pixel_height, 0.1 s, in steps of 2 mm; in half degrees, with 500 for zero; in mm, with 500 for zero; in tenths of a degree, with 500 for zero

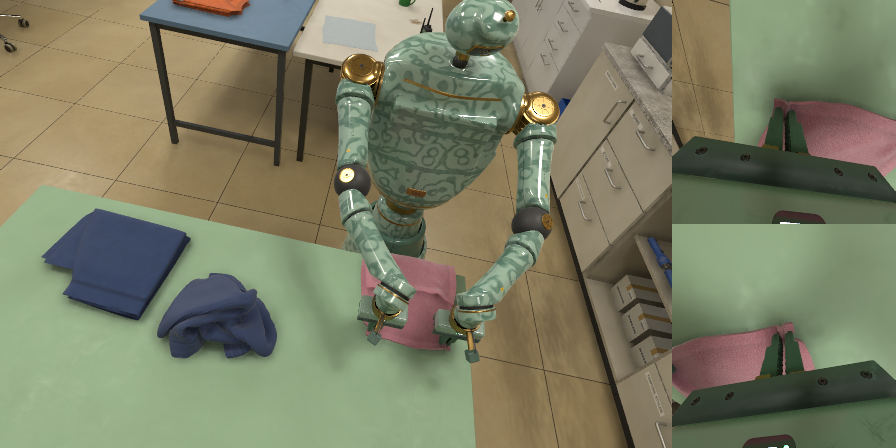R 231 939 509, 0 99 11, -99 -2 15, 6. L 418 940 485, 3 99 10, -99 2 17, 5. Base. Camera 1756, 10 74 67, 99 -14 0

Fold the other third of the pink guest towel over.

R373327407500500500501 L443339407500500500495
